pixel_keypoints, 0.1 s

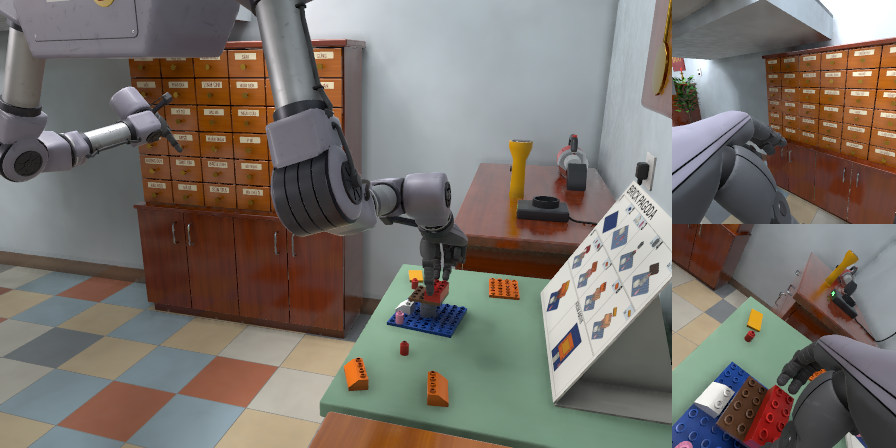R 198 110 1073, 5 96 27, 43 -26 86, 63, tips 15 2 124, 24 81 125, 5 80 125, -12 43 55, -28 40 51. L -455 -233 1506, 39 56 73, 53 51 -67, 96, tips 15 12 123, 26 -105 124, 5 -106 125, -16 -106 122, -40 -102 103. Base. Camera 496, -1 -96 -29

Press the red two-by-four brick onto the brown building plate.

R595488467589591465601566473t500503500i500498500m500499500r500497511l501497509 L308327500 B500500500
